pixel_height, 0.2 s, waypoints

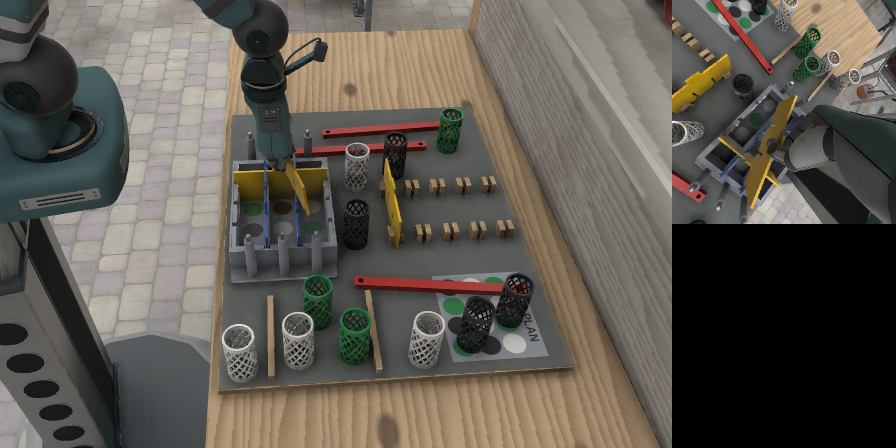R -84 655 816, -6 80 60, 7 60 -79, 0, tips 35 52 116, 19 53 108, 6 44 72. Base. Camera 843, 1 71 70, 100 -2 0

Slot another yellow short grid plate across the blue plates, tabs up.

R277153176500500501500t498503500i500499499m500500500 B500500500
